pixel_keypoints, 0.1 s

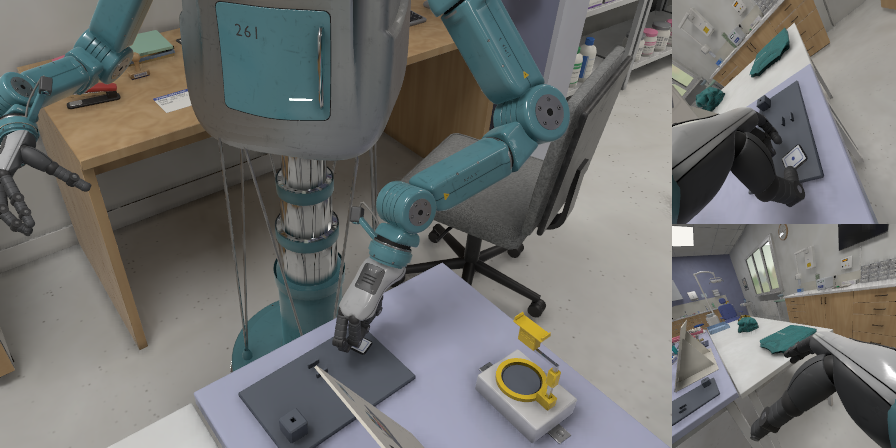R -433 -32 955, 74 67 6, -41 52 -75, 96, tips 15 -12 123, 21 106 124, 4 106 125. L 36 176 973, 1 77 63, 53 -54 65, 25, tips 16 -19 107, 17 -75 107, 6 -43 74. Base. Camera 1594, -1 -78 -63

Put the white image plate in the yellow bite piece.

R162390500 L523589505529655506514685503t500500499i500500500m500500501 B500500500
